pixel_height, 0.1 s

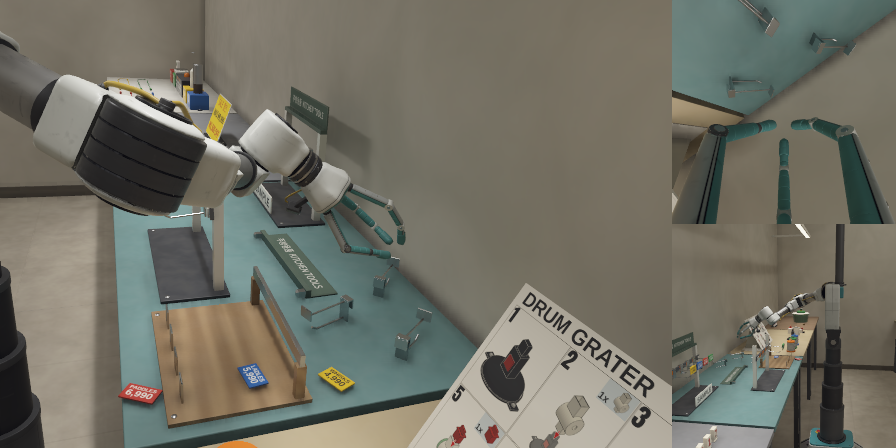R 135 395 926, 75 63 17, 43 -67 60, 26, tips 0 -20 200, 17 9 199, -17 10 199. Base. Camera 589, 3 37 93, 100 -9 0

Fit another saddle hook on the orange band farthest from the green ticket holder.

R406270138473490532501t500500501i501500500m500500500
